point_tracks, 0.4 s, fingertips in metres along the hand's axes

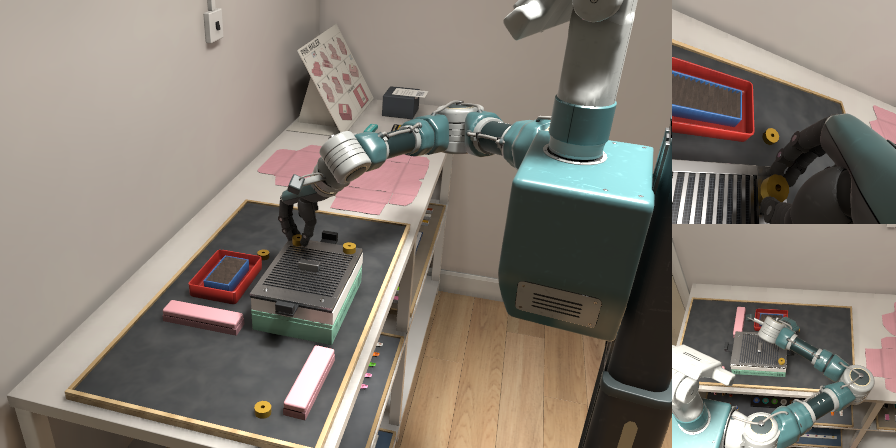R -73 23 1281, -2 88 48, -72 -35 60, 18, tips 18 29 124, 23 63 125, 6 61 125, -10 43 56, -22 42 51. Base. Camera 743, 2 -88 -48
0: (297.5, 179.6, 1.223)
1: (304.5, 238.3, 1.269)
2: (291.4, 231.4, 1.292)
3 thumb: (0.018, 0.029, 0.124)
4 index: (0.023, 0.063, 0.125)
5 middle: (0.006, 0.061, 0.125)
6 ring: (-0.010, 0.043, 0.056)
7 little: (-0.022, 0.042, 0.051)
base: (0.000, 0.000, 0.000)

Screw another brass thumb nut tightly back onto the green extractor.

0: (297.1, 178.1, 1.222)
1: (304.7, 237.3, 1.266)
2: (290.1, 229.5, 1.292)
3 thumb: (0.018, 0.026, 0.125)
4 index: (0.023, 0.065, 0.125)
5 middle: (0.006, 0.064, 0.125)
6 ring: (-0.010, 0.044, 0.055)
7 little: (-0.021, 0.041, 0.052)
